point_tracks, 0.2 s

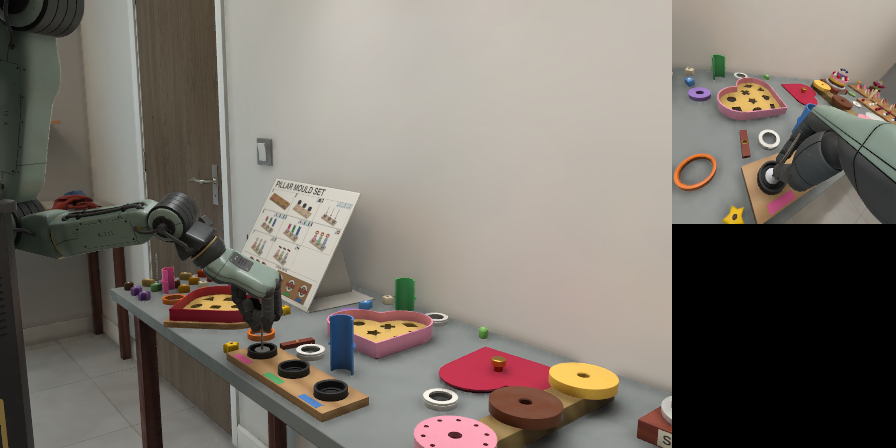R -139 187 1167, 8 90 42, 98 0 -18, 0, tips 19 45 148, 22 65 150, 8 52 86, -13 49 76. Base. Camera 1262, -1 -98 -17
0: (252.3, 266.6, 1.117)
1: (255.9, 322.4, 1.169)
2: (266.1, 322.7, 1.166)
3: (0.019, 0.045, 0.148)
4: (0.022, 0.065, 0.150)
5: (0.008, 0.052, 0.086)
6: (-0.013, 0.049, 0.076)
base: (0.000, 0.000, 0.000)

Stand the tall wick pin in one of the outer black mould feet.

0: (252.1, 269.3, 1.118)
1: (255.7, 324.9, 1.171)
2: (265.9, 325.2, 1.167)
3: (0.020, 0.047, 0.148)
4: (0.022, 0.063, 0.150)
